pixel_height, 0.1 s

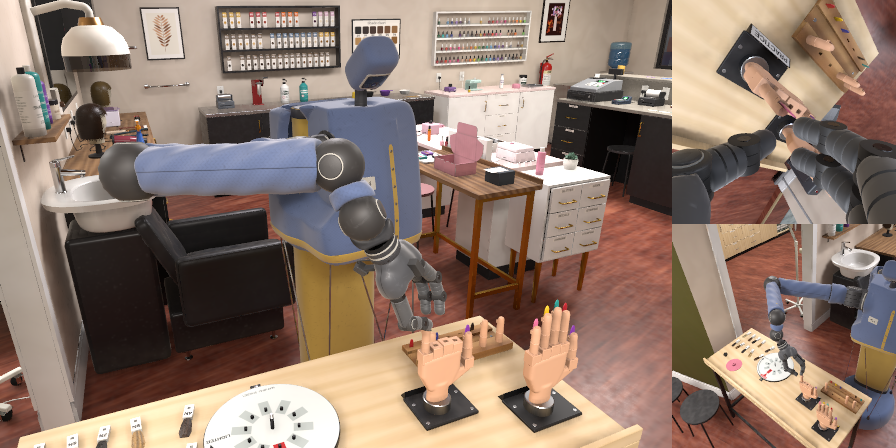R 165 509 818, 49 84 23, 42 -46 78, 14, tips 0 -19 176, 15 17 178, -15 17 178. Base. Camera 767, -1 36 93, 100 2 0

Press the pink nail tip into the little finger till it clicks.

R427313258500500500499t500500500i500501499m500499499 B500500500
